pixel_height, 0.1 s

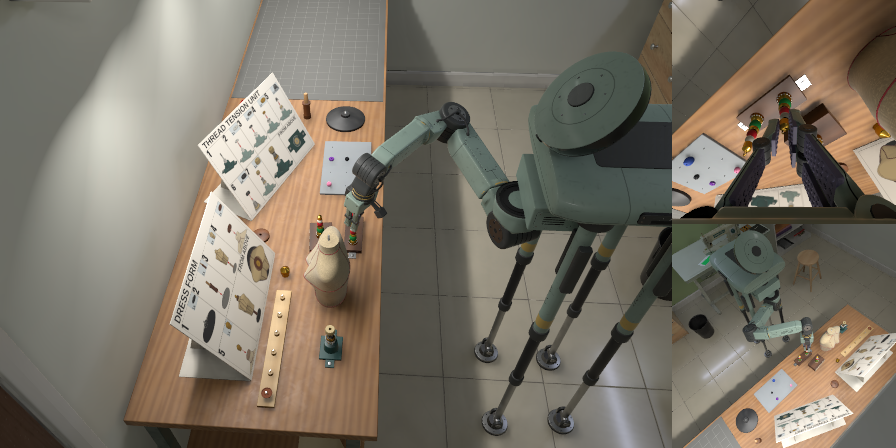R 27 1249 1113, -16 98 14, -67 0 -74, 11. Base. Camera 1360, -2 75 66, 100 2 0

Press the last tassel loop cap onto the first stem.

R353221109500500500489 B500500500
